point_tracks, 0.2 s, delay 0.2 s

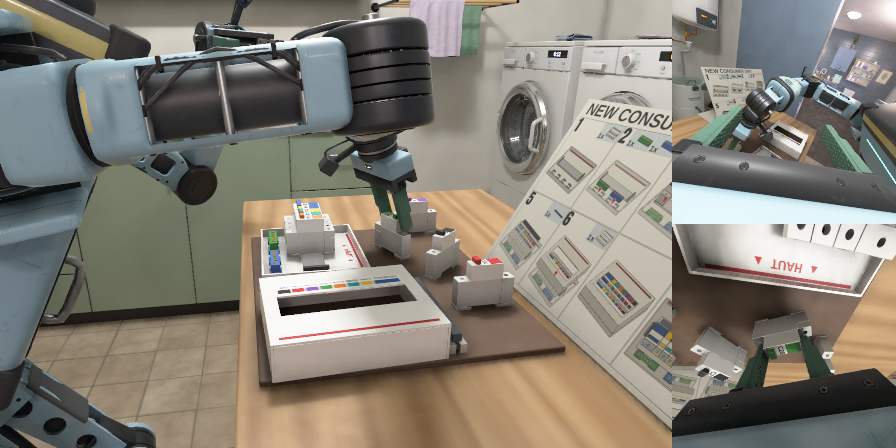R 101 -11 853, 28 84 46, -50 -28 82, 44. L -118 -299 855, 58 33 -74, -81 13 -58, 110. Base. Camera 344, -1 -94 -33
0: (377.6, 152.1, 0.798)
1: (406.2, 221.7, 0.827)
2: (383.6, 211.2, 0.880)
10: (234.6, 42.6, 0.944)
11: (230.0, 44.6, 0.817)
12: (297.9, 49.7, 0.892)
base: (0.000, 0.000, 0.000)

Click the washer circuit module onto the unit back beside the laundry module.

0: (373.0, 135.6, 0.788)
1: (400.2, 206.6, 0.817)
2: (383.2, 197.9, 0.865)
10: (234.7, 42.7, 0.944)
11: (230.1, 44.6, 0.817)
12: (298.0, 49.8, 0.892)
